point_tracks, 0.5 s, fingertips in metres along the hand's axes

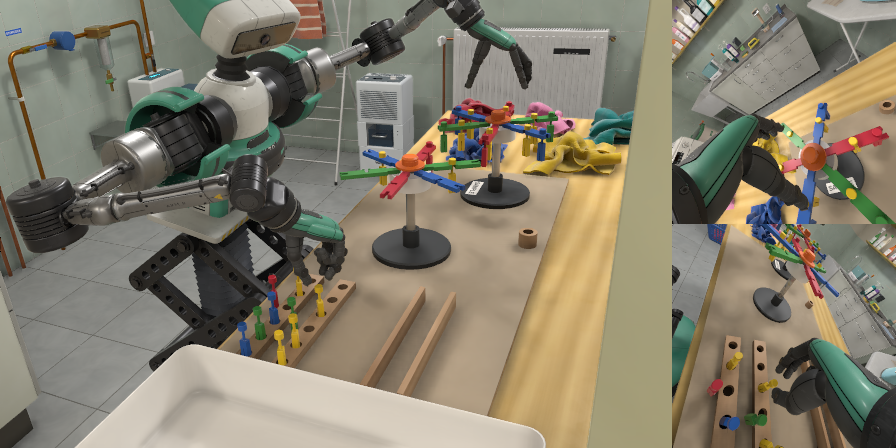R -31 80 1055, 7 89 44, 82 -30 49, 21, tips 15 29 124, 24 65 126, 6 65 125, -10 40 66, -22 39 60. L 348 -305 1412, 7 90 44, -97 -5 25, 96, tips 15 12 123, 21 -106 124, 4 -106 125, -13 -107 122, -28 -104 102. Base. Camera 640, -7 -89 -44
0: (309.5, 205.6, 1.002)
1: (305.0, 277.2, 1.045)
2: (326.1, 268.5, 1.065)
3 thumb: (0.015, 0.029, 0.124)
4 index: (0.024, 0.065, 0.126)
5 middle: (0.006, 0.065, 0.125)
6 ring: (-0.010, 0.040, 0.066)
7 little: (-0.022, 0.039, 0.060)
10: (498.1, 24.9, 1.360)
11: (468.4, 82.1, 1.427)
12: (523.5, 82.0, 1.398)
13 thumb: (0.015, 0.012, 0.123)
14 index: (0.021, -0.106, 0.124)
15 middle: (0.004, -0.106, 0.125)
16 ring: (-0.013, -0.107, 0.122)
17 little: (-0.028, -0.104, 0.102)
base: (0.000, 0.000, 0.000)

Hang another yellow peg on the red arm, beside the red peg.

0: (310.7, 216.6, 1.011)
1: (306.2, 287.1, 1.054)
2: (327.2, 278.3, 1.075)
7 little: (-0.021, 0.039, 0.060)
10: (498.0, 24.9, 1.360)
11: (468.3, 82.0, 1.427)
12: (523.5, 81.9, 1.398)
